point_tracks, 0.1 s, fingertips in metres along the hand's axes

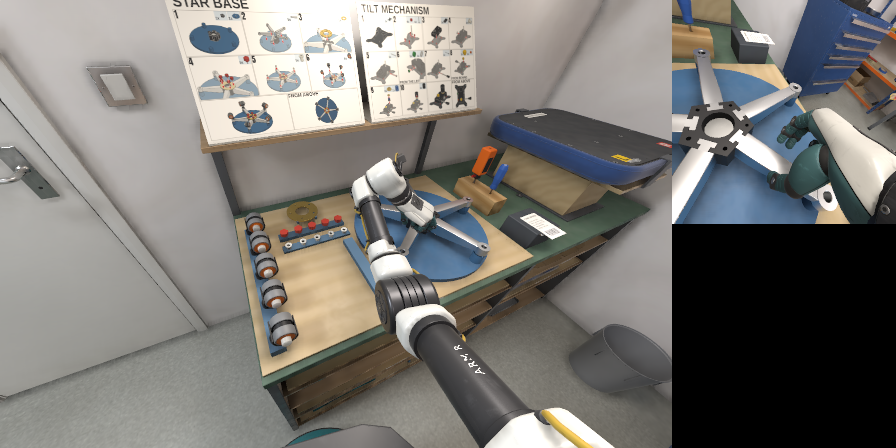R 244 0 732, 9 53 84, 93 26 -26, 41, tips 15 19 124, 23 75 126, 6 75 125, -10 40 66, -21 39 59. Base. Head -13 35. Camera 608, 3 -74 -67
0: (422.0, 198.8, 0.631)
1: (403.7, 220.4, 0.740)
2: (423.6, 225.4, 0.724)
3 thumb: (0.015, 0.019, 0.124)
4 index: (0.023, 0.075, 0.126)
5 middle: (0.006, 0.075, 0.125)
6 ring: (-0.010, 0.040, 0.066)
7 little: (-0.021, 0.039, 0.059)
base: (0.000, 0.000, 0.000)
head: (-0.222, 0.614)

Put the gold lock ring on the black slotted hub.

0: (420.8, 195.4, 0.641)
1: (400.9, 218.6, 0.746)
2: (420.7, 221.5, 0.737)
3 thumb: (0.016, 0.018, 0.124)
4 index: (0.023, 0.076, 0.126)
7 little: (-0.021, 0.039, 0.060)
